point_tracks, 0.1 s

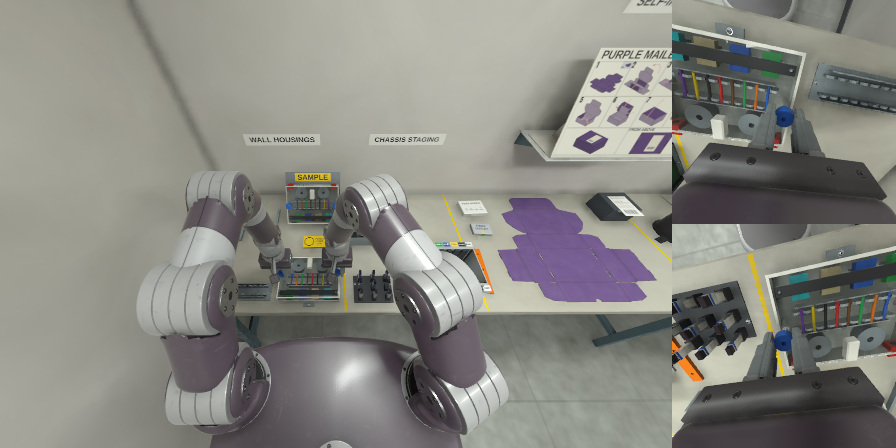R 4 166 844, 0 62 78, -100 0 0, 24. L -191 170 844, 0 62 78, -100 1 0, 24. Base. Head 0 52. Camera 846, 0 -62 -78
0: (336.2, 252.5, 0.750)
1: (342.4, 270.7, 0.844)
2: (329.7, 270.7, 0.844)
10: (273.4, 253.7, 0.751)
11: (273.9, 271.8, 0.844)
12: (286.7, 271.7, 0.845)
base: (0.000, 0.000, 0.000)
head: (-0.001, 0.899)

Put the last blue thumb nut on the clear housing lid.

0: (335.7, 253.2, 0.753)
1: (340.2, 271.2, 0.847)
2: (331.0, 271.2, 0.847)
10: (273.6, 254.1, 0.754)
11: (275.8, 272.1, 0.848)
12: (285.0, 272.0, 0.848)
